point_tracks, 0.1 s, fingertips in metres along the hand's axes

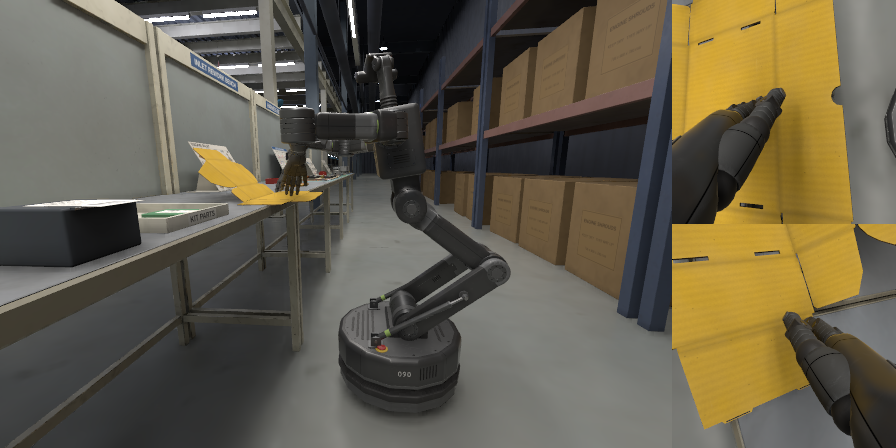R -201 -198 1554, 35 85 40, -75 51 -42, 30, tips 55 104 74, 27 143 97, 4 155 100, -18 145 97, -41 124 84. L -133 -131 1182, 16 97 -18, 40 -23 -88, 28, tips 55 -104 75, 26 -141 100, 4 -152 103, -18 -145 97, -40 -123 85. Base. Camera 938, -2 -98 -18
0: (286.0, 162.6, 1.506)
1: (299.6, 182.1, 1.564)
2: (291.7, 186.5, 1.543)
3 thumb: (0.055, 0.104, 0.074)
4 index: (0.027, 0.143, 0.097)
5 middle: (0.004, 0.155, 0.100)
6 ring: (-0.018, 0.145, 0.097)
7 little: (-0.041, 0.124, 0.084)
10: (296.9, 160.6, 1.204)
11: (302.9, 187.3, 1.161)
12: (299.1, 191.3, 1.203)
13 thumb: (0.055, -0.104, 0.075)
14 index: (0.026, -0.141, 0.100)
15 middle: (0.004, -0.152, 0.103)
16 ring: (-0.018, -0.145, 0.097)
17 little: (-0.040, -0.123, 0.085)
base: (0.000, 0.000, 0.000)

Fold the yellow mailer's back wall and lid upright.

0: (285.7, 159.7, 1.511)
1: (299.2, 179.3, 1.568)
2: (292.0, 183.4, 1.548)
3 thumb: (0.056, 0.104, 0.074)
5 middle: (0.007, 0.147, 0.109)
10: (296.1, 159.4, 1.204)
11: (302.4, 185.7, 1.159)
12: (298.8, 190.0, 1.200)
14 index: (0.027, -0.144, 0.095)
15 middle: (0.001, -0.149, 0.106)
17 little: (-0.040, -0.123, 0.086)
